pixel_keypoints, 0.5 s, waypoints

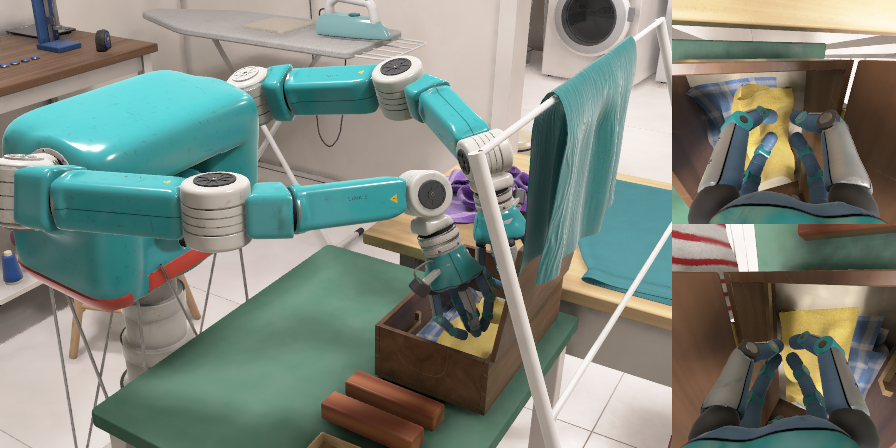R 201 151 1169, 37 91 18, -14 -14 98, 9, tips 0 -10 123, 17 0 123, 0 13 124, -13 0 123. L 283 88 1293, 26 91 32, 95 -30 9, 25, tips 0 18 123, 19 0 124, 0 -20 123, -20 0 123. Base. Camera 737, -1 -90 -44

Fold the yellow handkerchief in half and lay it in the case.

R608562506640673508636668500t500506500i491500500m500491500r510500500 L659497505681592503666600504t500490500i489500499m500510500r509500500 B500500500
